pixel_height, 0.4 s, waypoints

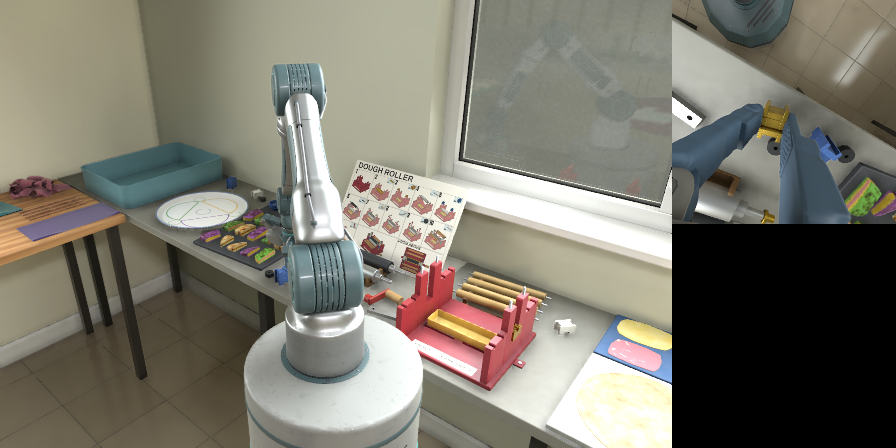R -118 797 1295, 0 100 0, -89 0 46, 27. Base. Camera 838, 0 43 90, 100 0 0

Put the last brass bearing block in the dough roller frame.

R336260130500509500490 B500500500
